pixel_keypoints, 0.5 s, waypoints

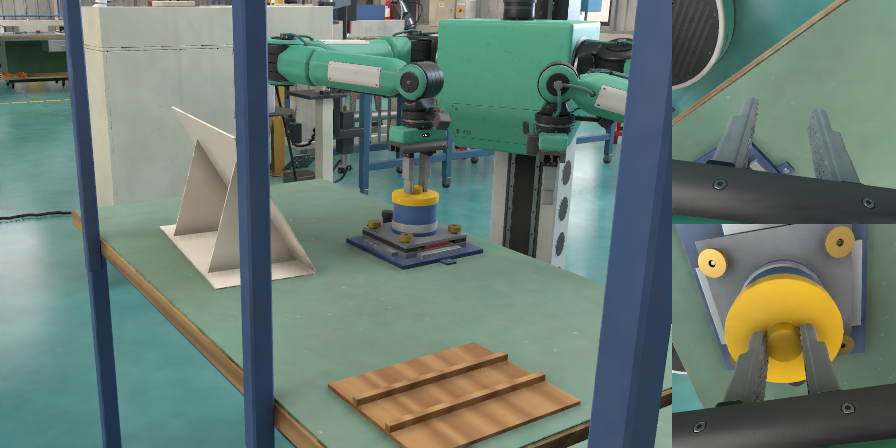R 160 -75 1528, -1 96 27, -84 14 -53, 26. L 394 -54 1426, -1 96 29, -24 28 -93, 40. Base. Camera 1262, 1 -96 -28

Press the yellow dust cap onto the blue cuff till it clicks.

R580366504585454502570456505 L715360500 B500500500
